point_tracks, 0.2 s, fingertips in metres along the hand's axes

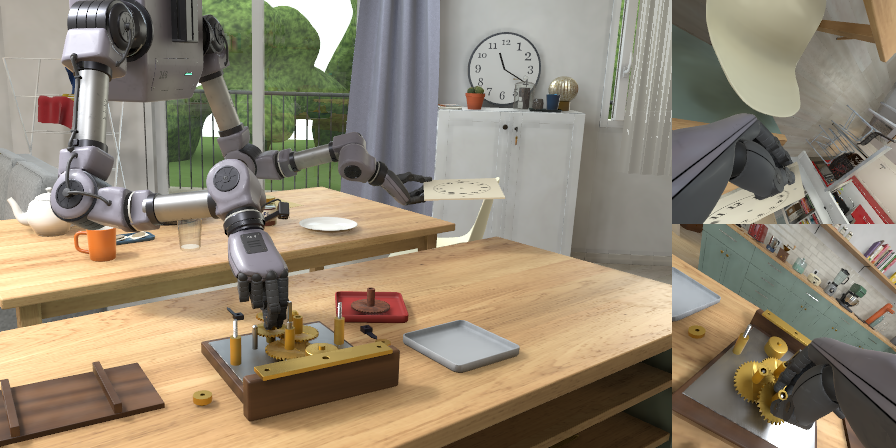R -100 146 1043, 3 98 21, 45 18 -88, 10, tips 15 33 125, 21 58 126, 5 57 125, -12 43 56, -28 40 51. L 244 -110 1787, 95 -25 20, -19 -94 -29, 0, tips 15 -40 124, 21 -52 125, 5 -53 125, -11 -54 121, -29 -53 108. Base. Camera 1301, 2 -97 -23
0: (266.9, 241.6, 1.018)
1: (267.2, 313.9, 1.056)
2: (274.1, 319.6, 1.030)
3 thumb: (0.015, 0.033, 0.125)
4 index: (0.021, 0.058, 0.126)
5 middle: (0.005, 0.057, 0.125)
6 ring: (-0.012, 0.043, 0.056)
7 little: (-0.028, 0.040, 0.051)
10: (384.8, 192.9, 1.764)
11: (426.3, 178.2, 1.784)
12: (427.4, 185.4, 1.790)
13 thumb: (0.015, -0.040, 0.124)
14 index: (0.021, -0.052, 0.125)
15 middle: (0.005, -0.053, 0.125)
16 ring: (-0.011, -0.054, 0.121)
17 little: (-0.029, -0.053, 0.108)
base: (0.000, 0.000, 0.000)

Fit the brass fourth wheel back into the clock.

0: (267.1, 241.5, 1.018)
1: (266.9, 313.4, 1.058)
2: (274.9, 319.9, 1.028)
3 thumb: (0.015, 0.030, 0.125)
4 index: (0.022, 0.062, 0.126)
5 middle: (0.005, 0.061, 0.125)
6 ring: (-0.012, 0.042, 0.056)
7 little: (-0.027, 0.039, 0.051)
10: (385.0, 192.8, 1.764)
11: (426.4, 178.0, 1.784)
12: (427.6, 185.2, 1.790)
13 thumb: (0.026, -0.089, 0.088)
14 index: (0.018, -0.023, 0.108)
15 middle: (0.005, -0.040, 0.118)
16 ring: (-0.011, -0.047, 0.118)
17 little: (-0.030, -0.051, 0.108)
